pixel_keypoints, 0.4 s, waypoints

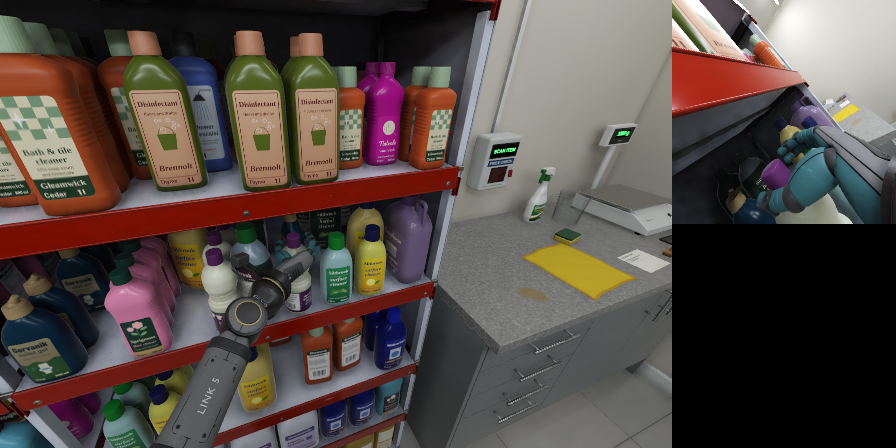R -91 38 621, -25 -47 85, 97 -18 18, 48, tips 13 9 105, 20 70 105, 6 70 106. Base. Head -31 29. Camera 1585, 0 -87 -49

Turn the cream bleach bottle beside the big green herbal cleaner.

R444575497440525520474523487t500500500i500500500 B500500500 E501500
